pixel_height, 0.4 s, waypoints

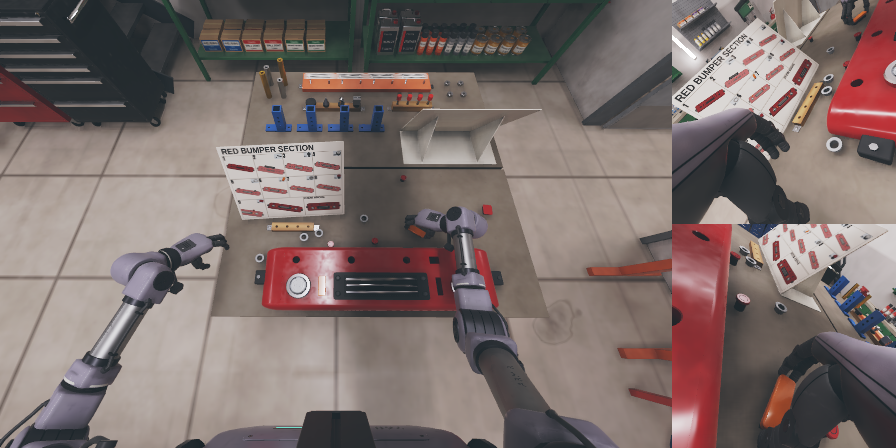R 318 852 302, -1 100 1, -82 -2 57, 65, tips 15 5 125, 24 85 125, 5 85 125, -11 40 63, -27 37 57. L -391 732 174, 2 100 2, -57 3 -82, 64, tips 15 -8 124, 24 -86 125, 5 -86 126, -11 -40 66, -27 -37 59. Base. Head 0 69. Camera 875, 0 93 36, 100 0 0

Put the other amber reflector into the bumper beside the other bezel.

R418227054500500500485t500507500i500495500m500497500r500500496l500500497 L215255142501501501501t499501500i500500500m500500500r500500499l500500500 B500500500
